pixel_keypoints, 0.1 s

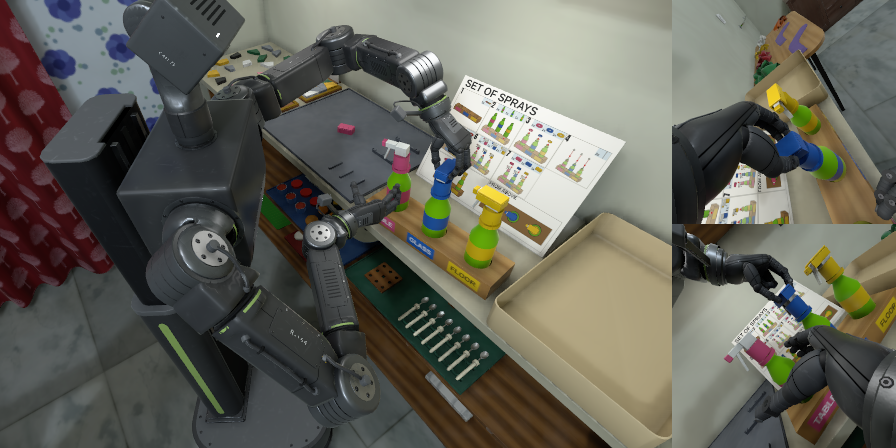R 90 -85 905, 18 -70 69, 98 10 -15, 81, tips 13 -11 103, 18 89 104, 3 89 105, -10 90 102, -23 85 87. L 232 -114 830, 4 70 71, -76 -44 48, 23, tips 12 -20 104, 20 -56 105, 5 -56 105, -9 -36 47, -18 -35 42. Base. Camera 1569, -4 -70 -71

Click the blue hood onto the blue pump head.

R532498500t500500500i500501500m500500500r500501500l500502499 L619339494603411491614419499t502474491i498512496m499512495r500500500l500500500 B500500500
